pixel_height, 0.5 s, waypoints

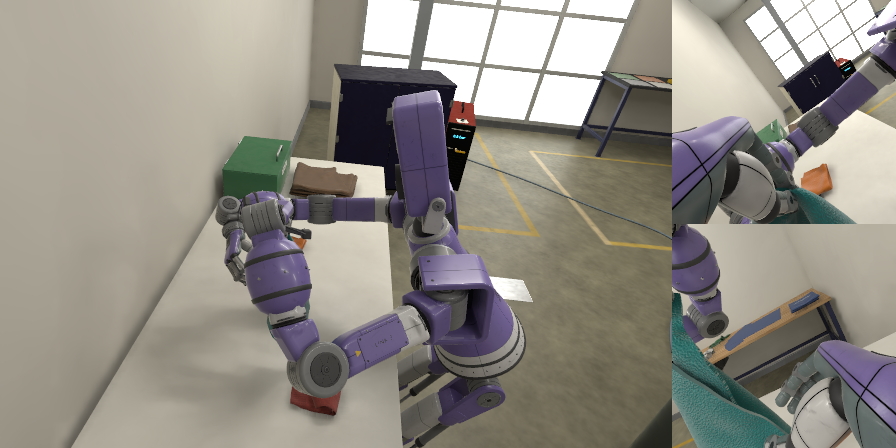R -138 743 885, 81 45 -38, -42 0 -91, 30, tips 15 25 124, 21 69 125, 4 71 125, -12 71 122. L -74 585 837, 2 94 35, -5 35 -94, 0, tips 16 -41 125, 22 -50 126, 5 -49 126, -13 -46 122. Base. Camera 991, 5 54 84, 100 -9 0

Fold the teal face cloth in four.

R269276234500499500502t500498500i500501500m500499500r500500500 L283234407t504463480i496524488m500513493r500499500 B500500500
